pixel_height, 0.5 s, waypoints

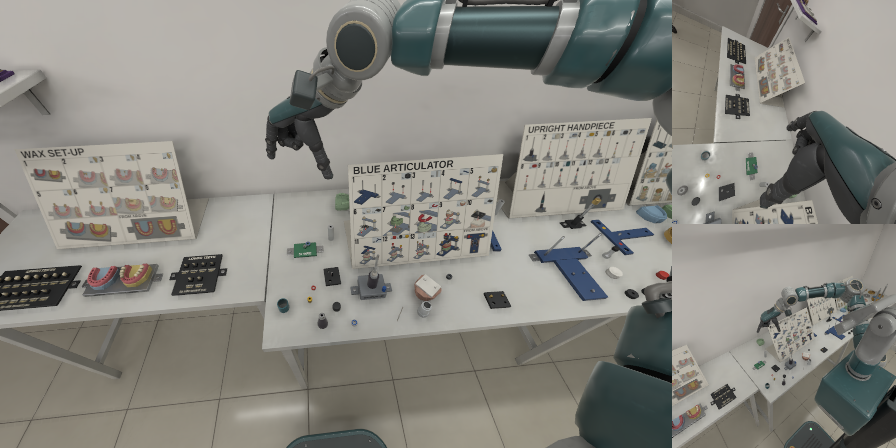R -66 278 384, 0 100 0, -88 0 48, 72, tips 15 -12 123, 15 105 124, 6 44 74, -10 40 66, -21 40 59. Base. Head -6 49. Camera 681, 0 75 66, 100 0 0

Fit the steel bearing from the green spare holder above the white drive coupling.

R304212275500500500499t500501500i500500500m500500500r500500499l499500500 B500500500
